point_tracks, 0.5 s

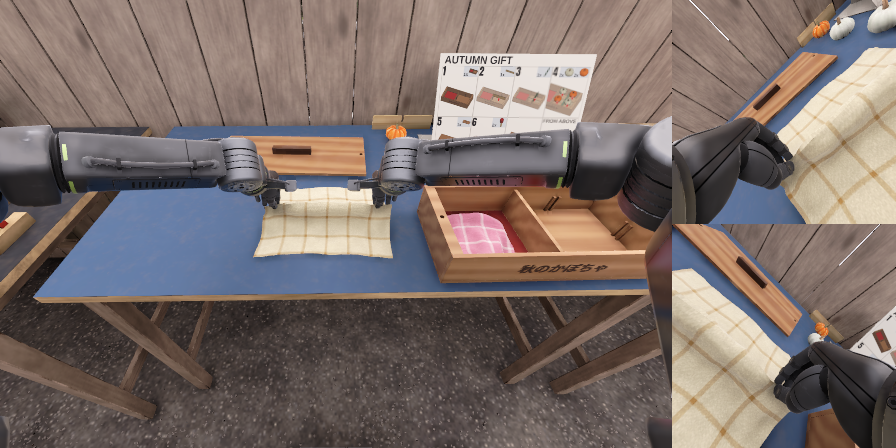R 96 -44 624, 1 67 74, 0 -74 67, 0, tips 14 38 101, 18 50 105, 4 50 104, -11 45 102, -24 47 92. L -140 -43 624, 0 67 74, -1 74 -67, 0, tips 14 -38 102, 17 -49 105, 3 -48 103, -10 -45 102, -24 -47 92. Base. Head 0 46. Camera 482, 0 -69 -72
0: (383.6, 158.7, 0.535)
1: (377.6, 206.5, 0.617)
2: (376.7, 200.4, 0.630)
3: (0.014, 0.038, 0.101)
4: (0.018, 0.050, 0.105)
5: (0.004, 0.050, 0.104)
6: (-0.011, 0.045, 0.102)
7: (-0.024, 0.047, 0.092)
10: (263.1, 159.2, 0.535)
11: (272.6, 207.0, 0.617)
12: (274.0, 200.9, 0.631)
13: (0.014, -0.038, 0.102)
14: (0.017, -0.049, 0.105)
15: (0.003, -0.048, 0.103)
16: (-0.010, -0.045, 0.102)
17: (-0.024, -0.047, 0.092)
base: (0.000, 0.000, 0.000)
head: (0.000, 0.800)

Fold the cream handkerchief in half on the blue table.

0: (386.1, 145.8, 0.507)
1: (379.3, 198.5, 0.587)
2: (378.3, 192.4, 0.601)
3: (0.015, 0.047, 0.098)
4: (0.017, 0.041, 0.102)
5: (0.004, 0.048, 0.103)
6: (-0.011, 0.046, 0.102)
10: (259.0, 146.4, 0.507)
11: (268.9, 199.2, 0.587)
12: (270.5, 193.1, 0.601)
13: (0.014, -0.047, 0.098)
14: (0.017, -0.040, 0.102)
15: (0.003, -0.048, 0.104)
